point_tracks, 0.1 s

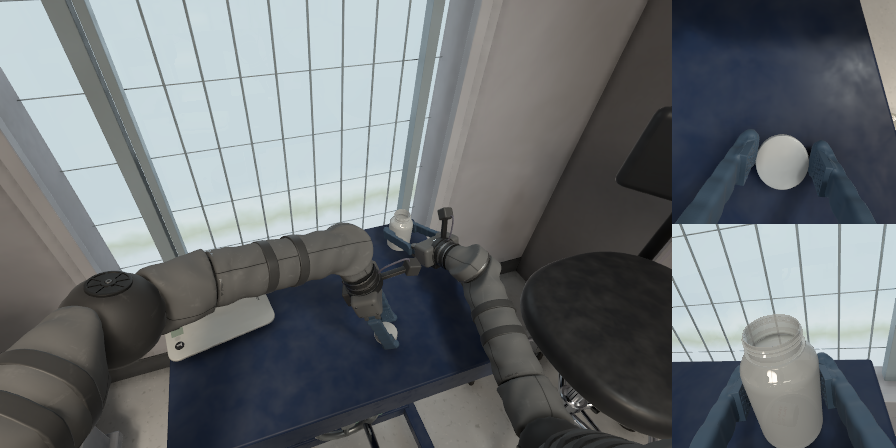R 167 16 927, -47 -30 83, 87 -33 37, 54. L 109 219 731, 38 71 59, -7 66 -75, 46. Camera 1435, 0 -76 -65
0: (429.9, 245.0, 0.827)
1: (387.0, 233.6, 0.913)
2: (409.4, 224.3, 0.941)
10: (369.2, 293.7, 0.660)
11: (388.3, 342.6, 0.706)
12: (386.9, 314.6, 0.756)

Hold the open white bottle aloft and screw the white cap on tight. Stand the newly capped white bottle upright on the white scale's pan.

0: (430.0, 245.0, 0.827)
1: (388.0, 233.2, 0.914)
2: (408.6, 224.7, 0.939)
10: (369.1, 293.7, 0.660)
11: (388.2, 341.4, 0.708)
12: (386.8, 315.5, 0.754)
